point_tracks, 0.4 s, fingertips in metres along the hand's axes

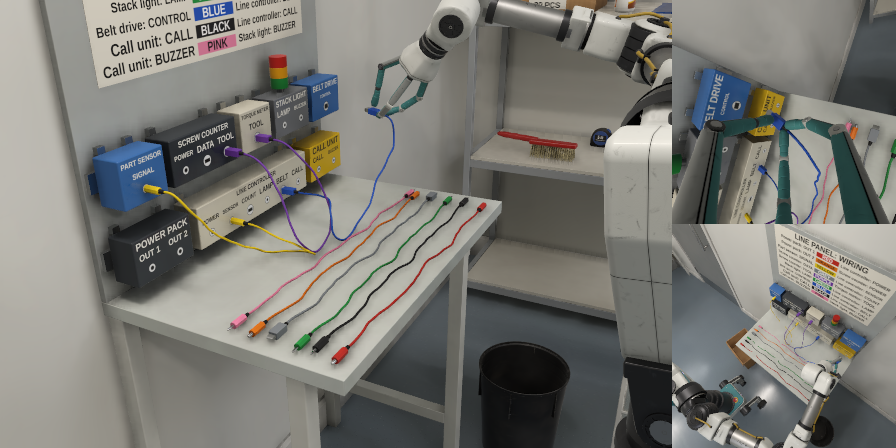R 102 -250 1485, -43 48 76, 53 82 -22, 15, tips 0 -24 200, 7 4 198, -8 5 198. Base. Camera 584, -4 -91 -41
0: (408.5, 75.1, 1.393)
1: (376.6, 104.3, 1.488)
2: (385.1, 116.5, 1.481)
3 thumb: (0.000, -0.024, 0.200)
4 index: (0.007, 0.004, 0.198)
5 middle: (-0.008, 0.005, 0.198)
base: (0.000, 0.000, 0.000)

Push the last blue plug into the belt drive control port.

0: (392.1, 66.3, 1.432)
1: (356.7, 100.3, 1.508)
2: (366.1, 110.0, 1.505)
4 index: (-0.005, 0.003, 0.194)
5 middle: (0.003, 0.004, 0.194)
